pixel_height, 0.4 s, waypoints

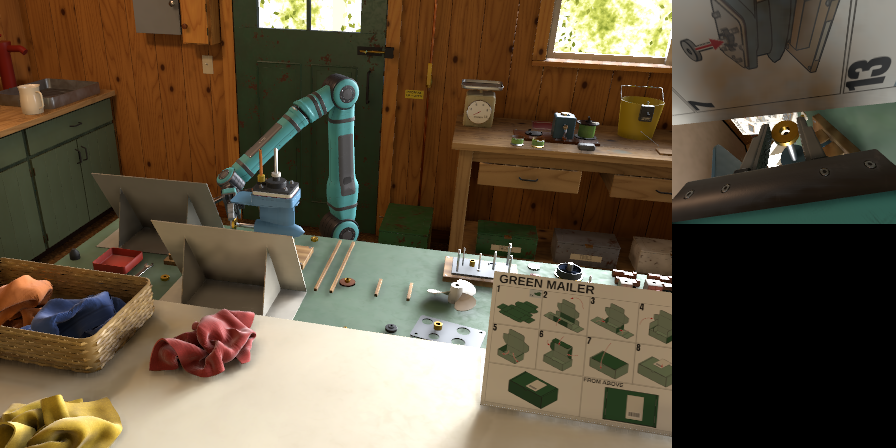R -343 856 1885, 16 32 -93, 8 94 34, 36. Base. Camera 967, 1 41 91, 100 -2 0

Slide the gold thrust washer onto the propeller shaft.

R235221111500500501490 B500500500
